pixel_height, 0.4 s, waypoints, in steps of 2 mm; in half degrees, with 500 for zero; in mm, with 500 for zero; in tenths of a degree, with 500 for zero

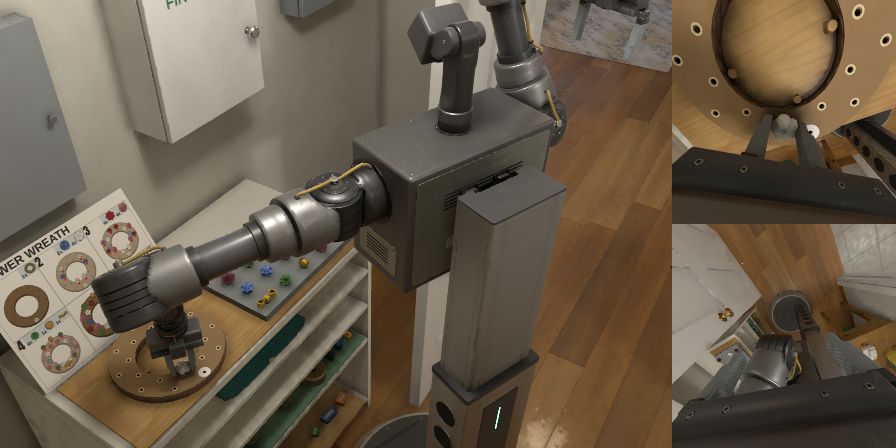R 524 545 1265, -10 99 -4, 61 3 -79, 110. L -374 1138 945, 0 100 0, 94 0 33, 33. Base. Camera 2031, -2 62 79, 100 3 0

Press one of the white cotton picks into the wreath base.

R602042743 L183368443500500500491 B500500500
